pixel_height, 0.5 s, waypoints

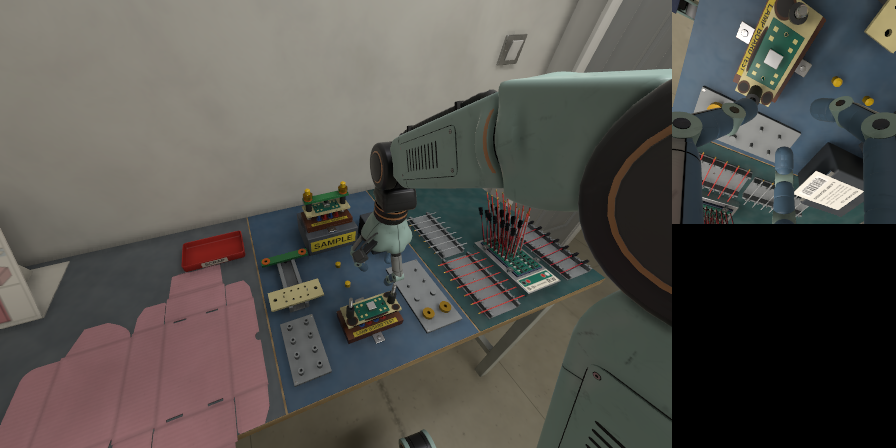R 96 462 376, -1 100 0, -36 0 93, 51, tips 0 -34 146, 29 17 146, -29 17 147. Base. Camera 611, 0 66 75, 100 0 0

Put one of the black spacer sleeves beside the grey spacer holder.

R394285109500500500499t500500500i499501499m501501499 B500500500
